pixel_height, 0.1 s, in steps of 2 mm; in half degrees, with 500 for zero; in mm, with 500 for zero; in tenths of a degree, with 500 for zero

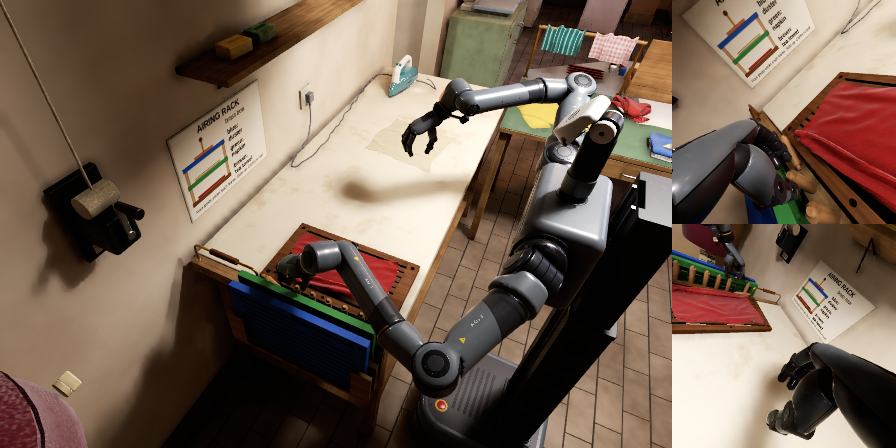R 282 804 1205, 0 100 0, -99 0 -12, 40, tips 17 19 124, 26 75 125, 6 75 125, -15 75 121. L -105 938 749, 0 100 0, 79 0 -62, 27, tips 17 -25 124, 25 -69 125, 6 -68 124, -13 -40 67. Base. Camera 1885, 0 69 73, 100 0 0

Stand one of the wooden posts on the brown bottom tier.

R418150540500500500501t500500500i500500500r500500500 L296283471500500500501t500500500i500500500m500500500r500500500 B500500500
